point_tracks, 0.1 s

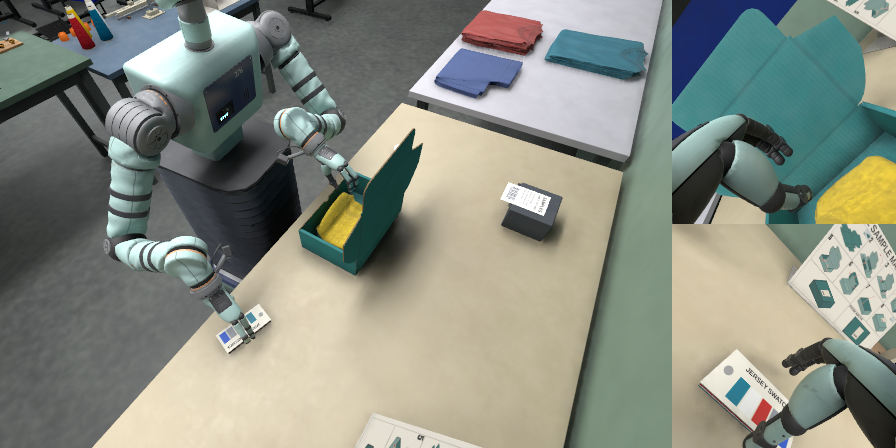R -222 226 791, 4 61 79, 65 58 -49, 79, tips 12 -6 105, 18 85 105, 4 85 105. L 21 -95 885, 35 72 60, -76 -16 63, 35, tips 13 -15 104, 18 -63 105, 4 -62 105. Base. Camera 1579, -4 -61 -79
0: (223.0, 298.3, 0.696)
1: (228.0, 306.2, 0.815)
2: (249.9, 337.2, 0.767)
3: (0.012, -0.006, 0.105)
4: (0.018, 0.085, 0.105)
5: (0.004, 0.085, 0.105)
10: (326.0, 146.1, 0.813)
11: (334.9, 185.1, 0.902)
12: (351.4, 187.0, 0.868)
13: (0.013, -0.015, 0.104)
14: (0.018, -0.063, 0.105)
15: (0.004, -0.062, 0.105)
base: (0.000, 0.000, 0.000)

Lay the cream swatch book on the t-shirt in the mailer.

0: (226.8, 303.1, 0.715)
1: (231.9, 311.4, 0.832)
2: (251.8, 339.4, 0.788)
3: (0.012, 0.002, 0.107)
4: (0.018, 0.082, 0.106)
5: (0.004, 0.082, 0.105)
10: (326.0, 146.1, 0.813)
11: (334.8, 185.1, 0.902)
12: (351.3, 186.9, 0.868)
15: (0.004, -0.063, 0.105)
